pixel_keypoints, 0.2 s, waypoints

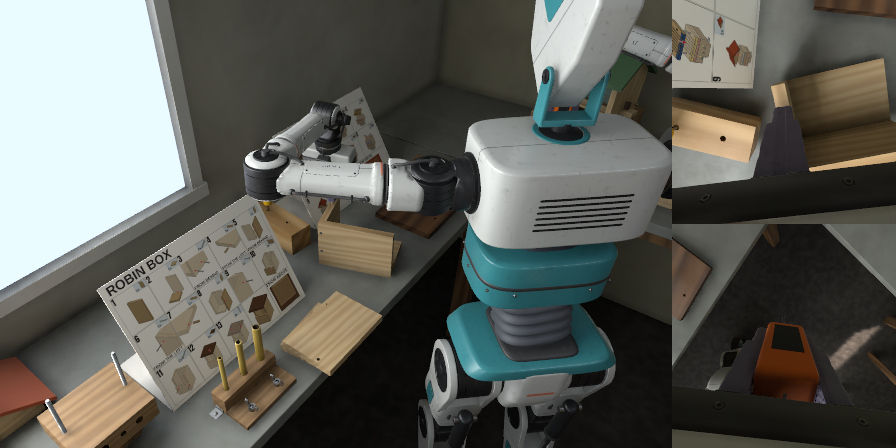R 578 -266 1406, 1 80 60, 99 7 -11, 42. L -10 -76 1453, 5 69 72, 93 24 -30, 0. Base. Camera 985, -1 -79 -61

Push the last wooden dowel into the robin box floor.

R730280501708345500728347501 L493420508501473506492469507 B500500500
